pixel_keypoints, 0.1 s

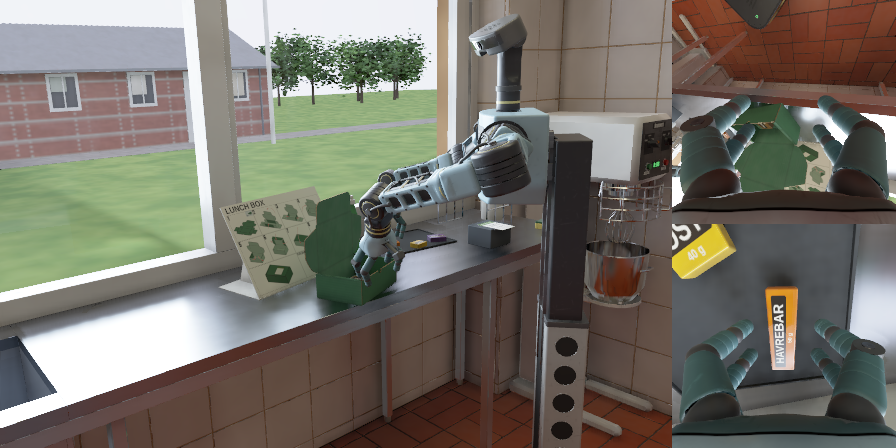R 207 45 2291, 4 97 23, -94 12 -33, 63, tips 19 -40 131, 19 40 131, -19 40 131, -19 -40 131. L 105 114 1473, 5 74 67, -84 40 -38, 70, tips 19 43 131, 19 -43 131, -19 -43 131, -19 43 131. Base. Camera 1553, -4 -97 -24

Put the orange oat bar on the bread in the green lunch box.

R552477501561520501545523502t500505500i500495500m500495500r500505500 L541514500525579499556555501t500500500i500500500m500500500r500500500 B500500500
